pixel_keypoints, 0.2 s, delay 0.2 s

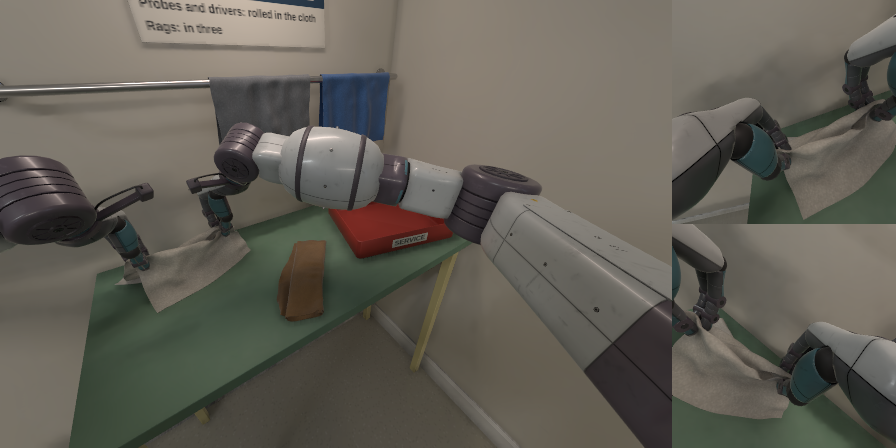R -288 11 635, -7 83 55, -74 -42 52, 3, tips 22 48 151, 30 71 153, 6 73 154. L -412 78 527, 7 75 65, 69 44 -58, 0, tips 21 -49 151, 29 -68 153, 6 -71 154. Base. Head -17 33. Camera 437, 0 -84 -54

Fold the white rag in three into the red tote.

R374412426385485439381481433t500503499i500498499m500500500 L250456405297535421294526429t501497499i500503499m500500500 B500500500
